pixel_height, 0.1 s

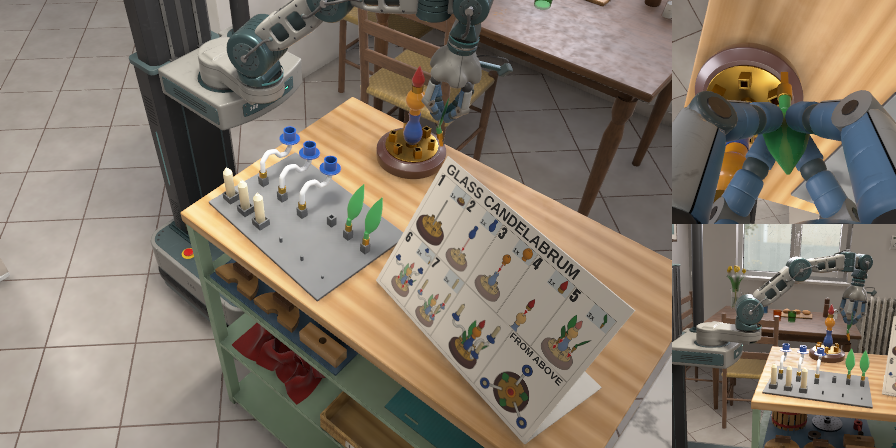R 233 850 1154, -9 100 3, -88 -7 -48, 11, tips 0 -15 157, 15 0 157, 0 16 157, -15 0 158. Base. Camera 1042, 0 72 69, 100 0 0

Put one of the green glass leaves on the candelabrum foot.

R444106187504503507489t500506497i492500496m500492496r511500495 B500500501
